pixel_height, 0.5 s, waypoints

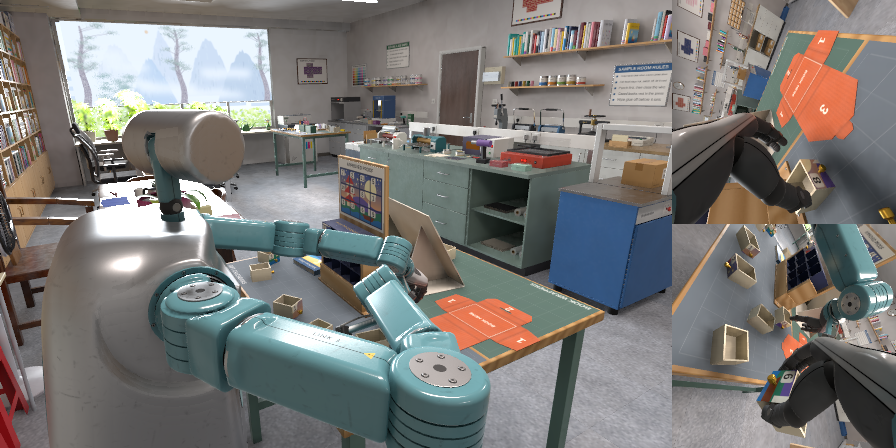R 127 496 704, 34 94 -4, 12 0 99, 48, tips 15 15 124, 21 78 125, 4 78 125. L 166 536 991, -25 91 34, -81 0 -59, 72, tips 15 -4 125, 21 -90 126, 4 -91 126. Base. Camera 628, -1 30 95, 100 3 0

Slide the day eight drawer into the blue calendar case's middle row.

R407354131500500500486t501520497i500488498m500492498 L398312053500500500492t500496500i500502500m500505500 B500500500
